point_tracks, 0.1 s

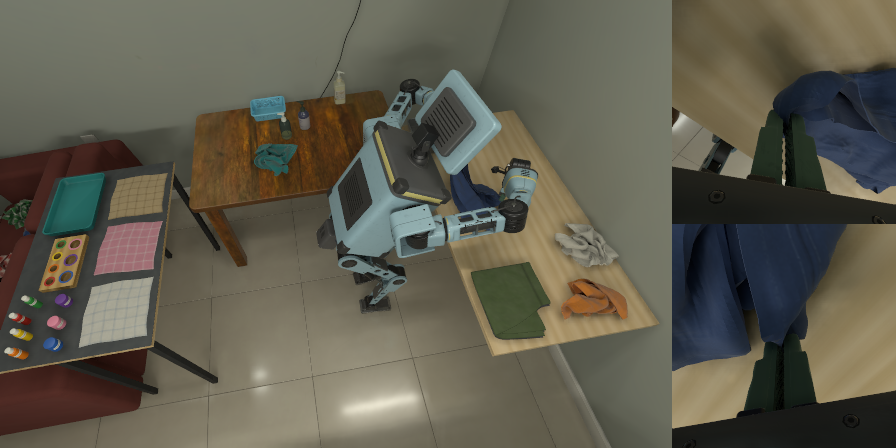R 770 -121 1632, 6 55 84, 53 -73 44, 3. L 572 -341 1707, 16 60 78, 64 54 -54, 5. Base. Camera 2207, -4 -55 -83
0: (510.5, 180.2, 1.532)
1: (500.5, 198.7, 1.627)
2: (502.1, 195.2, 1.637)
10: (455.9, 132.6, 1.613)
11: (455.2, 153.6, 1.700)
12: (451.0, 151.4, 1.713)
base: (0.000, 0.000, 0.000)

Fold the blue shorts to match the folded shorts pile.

0: (511.9, 178.6, 1.510)
1: (502.1, 197.0, 1.606)
2: (503.8, 194.1, 1.614)
10: (458.4, 131.2, 1.600)
11: (457.0, 151.8, 1.690)
12: (453.6, 150.0, 1.701)
